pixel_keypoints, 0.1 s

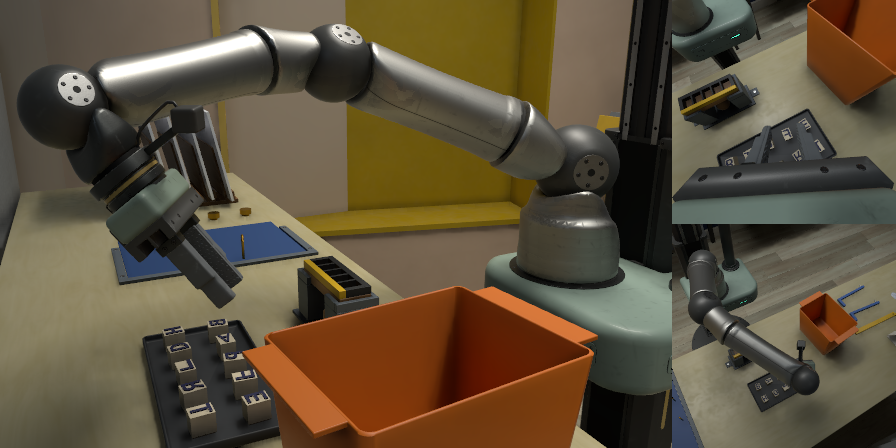R -112 60 618, 62 75 22, -2 30 -95, 35. Camera 360, -2 -96 -28

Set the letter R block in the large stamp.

R304464521393587499373620500
